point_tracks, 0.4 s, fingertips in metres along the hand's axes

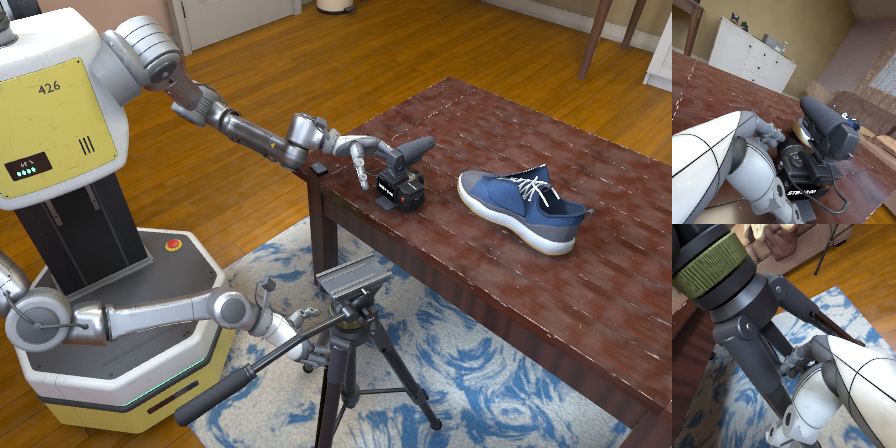R -22 234 1149, 64 -6 77, 48 80 -34, 74, tips 11 6 134, 25 96 136, 7 96 136, -11 96 131. L 121 -121 1273, 53 81 -26, -83 42 -38, 104, tips 9 10 133, 25 -112 135, 6 -113 135, -12 -113 131. Camera 1331, -2 -73 -68
0: (286.6, 341.3, 1.056)
1: (315.1, 310.5, 1.165)
2: (335.4, 347.6, 1.132)
3 thumb: (0.011, 0.006, 0.134)
4 index: (0.025, 0.096, 0.136)
5 middle: (0.007, 0.096, 0.136)
6 ring: (-0.011, 0.096, 0.131)
10: (358.0, 136.1, 1.305)
11: (364.0, 183.4, 1.250)
12: (404.0, 164.2, 1.296)
13 thumb: (0.009, 0.010, 0.133)
14 index: (0.025, -0.112, 0.135)
15 middle: (0.006, -0.113, 0.135)
16 ring: (-0.012, -0.113, 0.131)

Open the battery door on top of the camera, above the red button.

0: (278.4, 344.0, 1.038)
1: (308.0, 312.4, 1.146)
2: (328.6, 350.2, 1.114)
4 index: (0.024, 0.097, 0.136)
5 middle: (0.007, 0.097, 0.136)
6 ring: (-0.011, 0.096, 0.132)
10: (355.7, 133.1, 1.307)
11: (361.5, 180.1, 1.252)
12: (401.6, 161.1, 1.299)
14 index: (0.024, -0.112, 0.135)
16 ring: (-0.012, -0.112, 0.131)
